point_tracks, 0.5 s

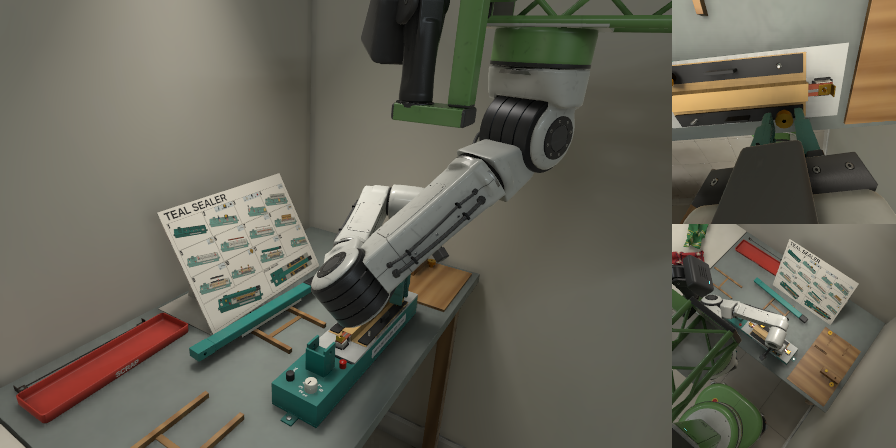R 146 164 1020, -3 93 37, 46 -31 83, 30. Base. Camera 617, 3 -93 -37
0: (402.9, 246.9, 0.976)
1: (394.4, 298.9, 0.999)
2: (401.8, 289.2, 1.041)
base: (0.000, 0.000, 0.000)

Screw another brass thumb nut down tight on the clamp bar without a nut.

0: (402.4, 247.2, 0.976)
1: (405.3, 299.2, 1.001)
2: (390.9, 289.5, 1.040)
